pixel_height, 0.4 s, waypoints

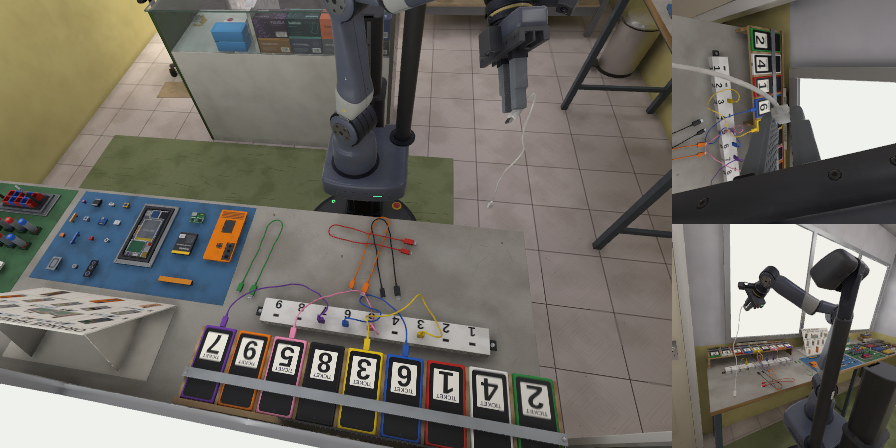R 251 398 467, 5 62 -78, 17 -78 -61, 15. Base. Camera 908, -7 84 54, 100 8 0

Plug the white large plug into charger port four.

R516093525500500496486 B500500500
